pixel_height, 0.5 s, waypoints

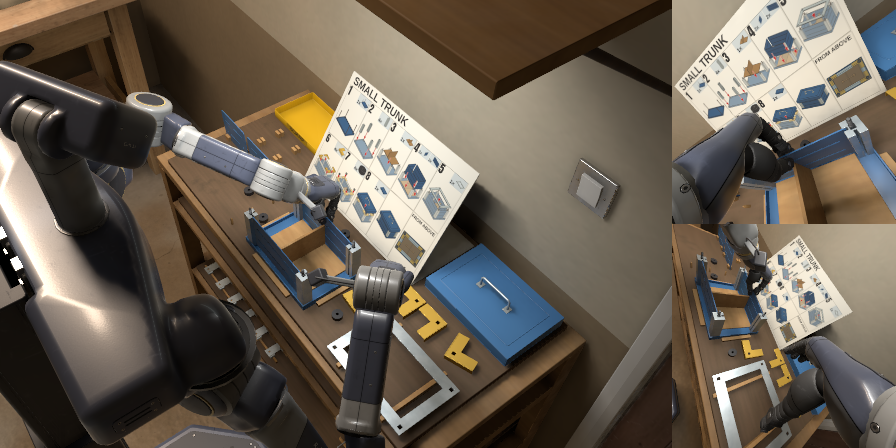R 74 1005 671, 0 100 0, 24 0 97, 96, tips 15 -12 123, 21 106 124, 4 106 125, -13 107 122, -28 104 102. L -23 1109 972, 5 100 5, -72 7 -69, 0, tips 14 -37 125, 23 -49 125, 6 -51 125, -10 -43 57, -22 -41 52. Base. Camera 1222, 0 76 65, 100 0 0

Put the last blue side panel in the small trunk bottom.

R376303217t500500500r500500500 L326218108500500504501t502492498i500500500m499504498r500500500l500500500 B500500500
